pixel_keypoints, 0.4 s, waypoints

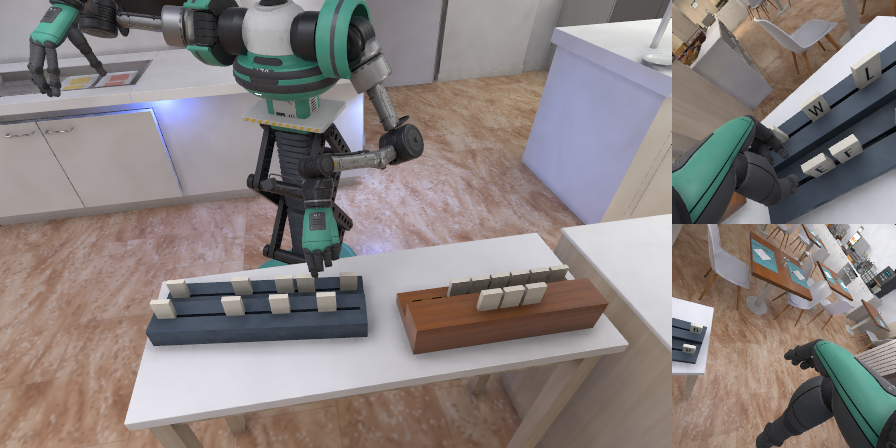R -540 -301 805, 4 76 64, -40 60 -69, 96, tips 15 -12 123, 21 106 124, 4 106 125, -13 107 122, -28 104 102. L -46 95 861, 4 77 64, -3 -64 77, 13, tips 15 -27 124, 15 -67 125, 6 -43 74, -10 -41 66, -22 -39 59. Base. Camera 731, -4 -77 -64

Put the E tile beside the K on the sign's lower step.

R214190500266271500219299500 L463506513469560509468572515t500499500i500500500m500500500r500500500l500500499 B500500500
